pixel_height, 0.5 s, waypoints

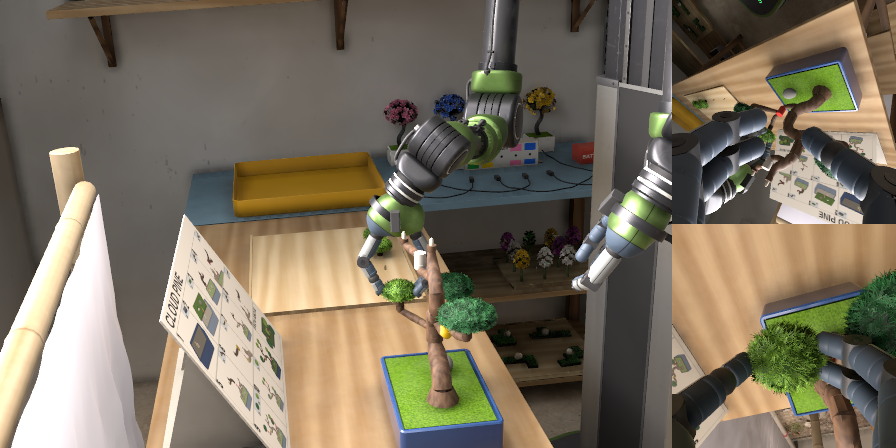R 67 556 1210, -1 99 -10, 100 0 -8, 43, tips 0 -29 144, 12 30 146, -12 31 146. L 292 429 953, -30 77 57, -51 38 -78, 26, tips 0 22 145, 12 -21 147, -12 -21 146. Base. Camera 734, -2 34 94, 100 6 0

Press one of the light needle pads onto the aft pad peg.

R400296156500500500485t500531488i500474491m500475493 L587268305500500500499t500500500i500500500m500500500 B500500500
